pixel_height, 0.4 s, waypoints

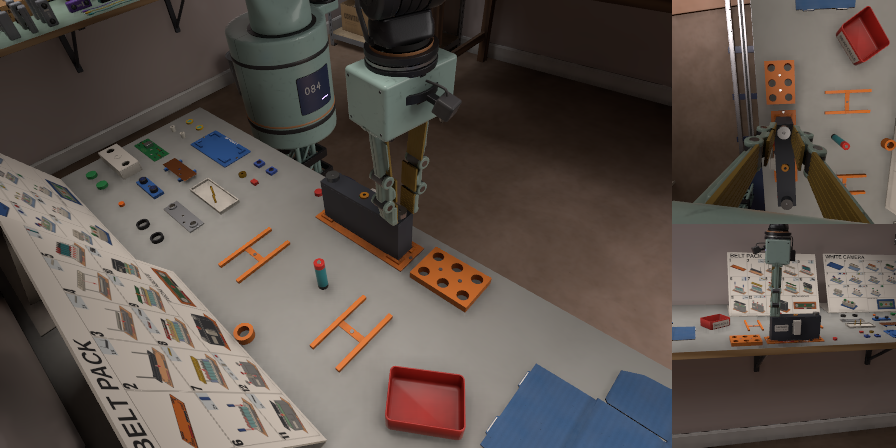R 57 484 520, 0 100 0, -82 0 -58, 31. Base. Camera 606, -7 71 70, 100 9 0

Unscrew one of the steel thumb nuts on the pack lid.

R398202122500575500501 B500500500
